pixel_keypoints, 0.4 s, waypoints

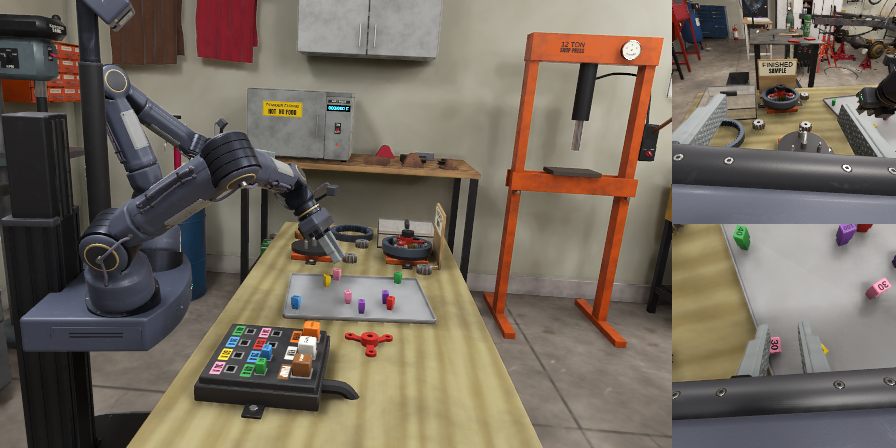R 4 80 1289, 54 84 5, -26 23 -94, 27. L -218 -198 1552, 96 18 -21, -25 28 -92, 110. Base. Camera 472, 5 -97 -25

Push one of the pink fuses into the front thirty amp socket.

R476492514504547513499555514 L391392500419406500435396500
